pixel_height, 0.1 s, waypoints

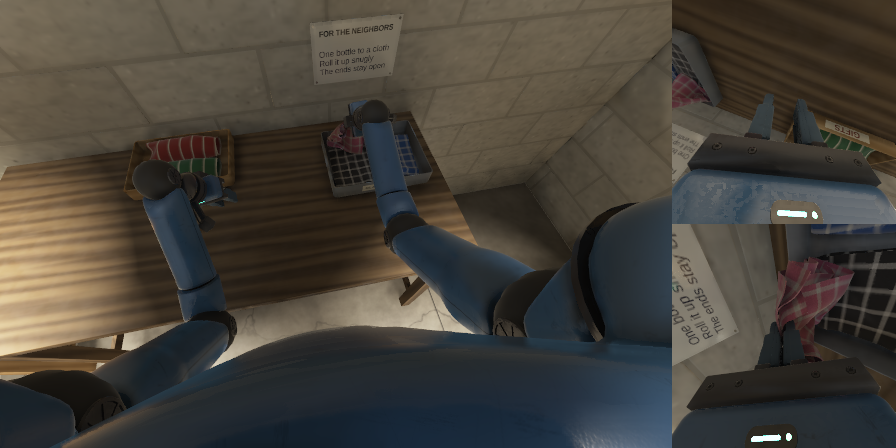R 52 607 722, -20 68 71, 18 74 -65, 8. L -296 593 401, 16 90 41, -95 26 -18, 30. Base. Camera 770, 0 88 48, 100 0 0

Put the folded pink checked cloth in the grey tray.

R352137126494504498498 L226198176500500499500 B500500500
